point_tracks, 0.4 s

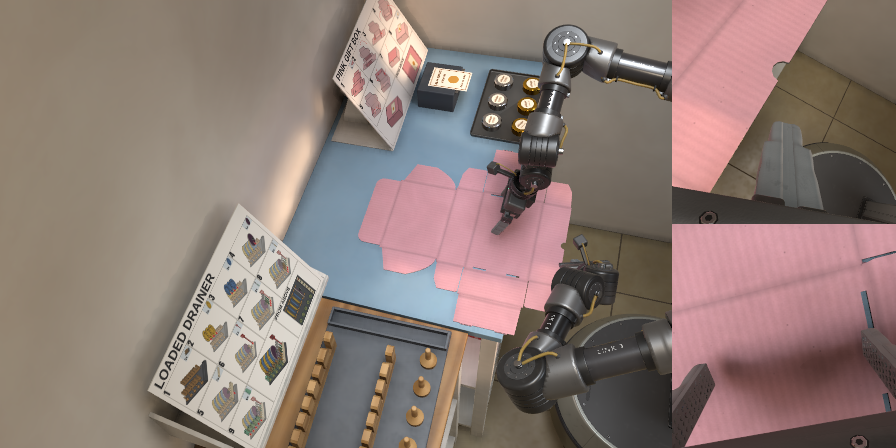R 431 -32 1776, -18 45 87, 32 -81 49, 110. L 586 99 1667, 10 -15 98, 99 -7 -11, 0. Base. Camera 2382, -13 -55 -83
0: (519.7, 187.8, 1.671)
1: (495.2, 231.1, 1.744)
2: (505.5, 191.0, 1.808)
10: (587.5, 274.5, 1.549)
11: (578.7, 263.1, 1.666)
12: (570.3, 263.5, 1.668)
base: (0.000, 0.000, 0.000)

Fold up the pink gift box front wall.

0: (518.6, 191.4, 1.689)
1: (494.6, 234.3, 1.762)
2: (504.2, 194.4, 1.826)
10: (576.0, 279.6, 1.601)
11: (568.4, 268.1, 1.718)
12: (560.1, 268.6, 1.720)
